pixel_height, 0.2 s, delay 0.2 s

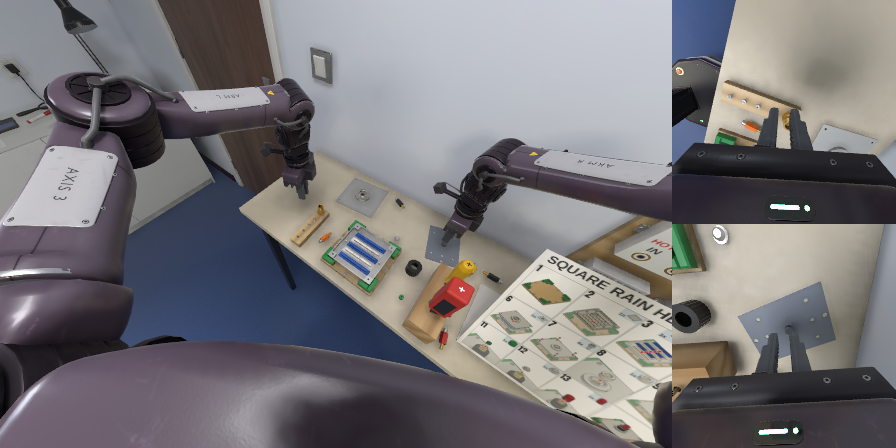R 338 572 366, 0 100 0, 62 1 78, 14. L -102 512 486, 0 100 0, 32 0 95, 14. Base. Camera 634, 0 81 58, 100 0 0

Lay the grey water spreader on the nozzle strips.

R448238040500500500500 L302192121 B500500500
